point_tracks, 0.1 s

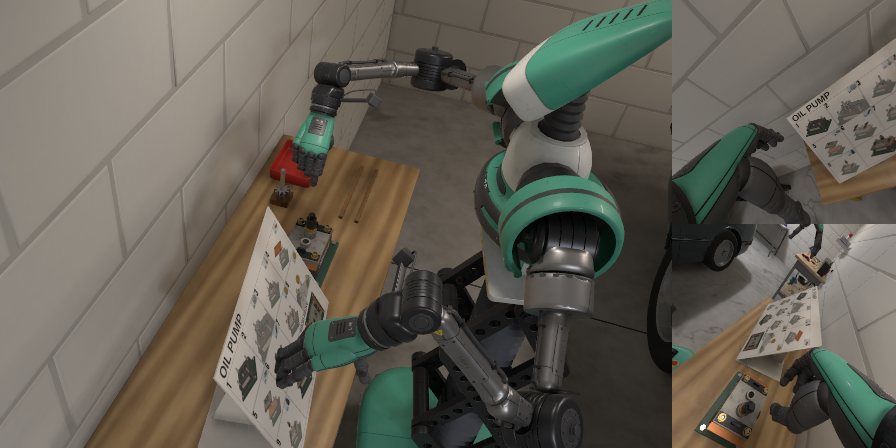R -43 -106 1429, -11 74 66, -26 62 -74, 15, tips 15 26 124, 15 68 125, 6 43 74, -10 40 66, -21 39 59. L -16 216 943, -11 74 67, 99 14 0, 96, tips 15 12 123, 21 -106 124, 4 -106 125, -13 -107 122, -28 -104 102. Base. Camera 1132, 11 -74 -67
0: (321.0, 129.8, 1.349)
1: (317.9, 170.7, 1.442)
2: (313.5, 179.5, 1.416)
3: (0.015, 0.026, 0.124)
4: (0.015, 0.068, 0.125)
5: (0.006, 0.043, 0.074)
6: (-0.010, 0.040, 0.066)
7: (-0.021, 0.039, 0.059)
10: (332.6, 318.2, 0.862)
11: (363.3, 376.3, 0.943)
12: (284.6, 365.1, 0.942)
13: (0.015, 0.012, 0.123)
14: (0.021, -0.106, 0.124)
15: (0.004, -0.106, 0.125)
16: (-0.013, -0.107, 0.122)
17: (-0.028, -0.104, 0.102)
base: (0.000, 0.000, 0.000)

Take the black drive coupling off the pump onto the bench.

0: (319.3, 143.1, 1.372)
1: (316.4, 182.6, 1.465)
2: (312.0, 191.4, 1.439)
10: (332.5, 318.1, 0.863)
11: (363.2, 376.1, 0.943)
12: (284.5, 365.0, 0.942)
